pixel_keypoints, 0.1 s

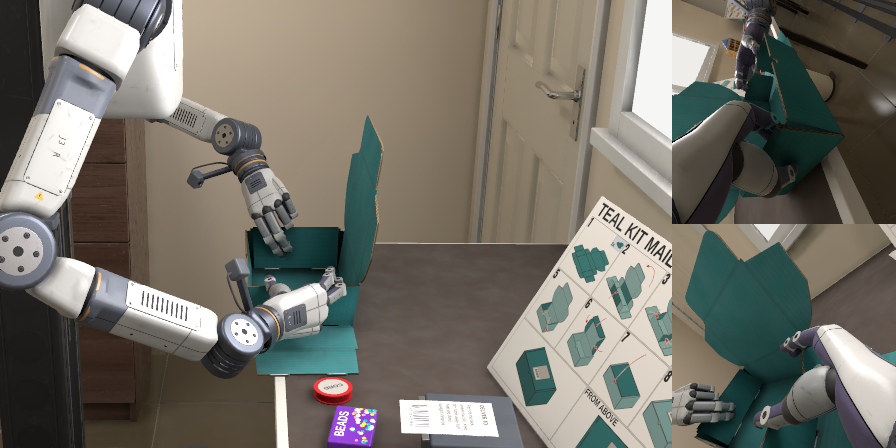R -57 89 1584, -8 -27 96, 99 -10 6, 81, tips 20 2 127, 24 97 126, 8 99 126, -10 42 59, -21 41 53. L -95 39 1814, 48 85 23, -8 -22 97, 17, tips 14 -33 123, 23 -66 125, 6 -64 125, -10 -42 56, -22 -42 51. Base. Camera 720, 3 -94 -35

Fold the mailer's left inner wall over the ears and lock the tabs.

R467625501429590500497579501t495498499i500501500m499500500r500500500l501500501 L413441507446528496447530503t502478491i499514496m499515493r500499499l500500500 B500500500
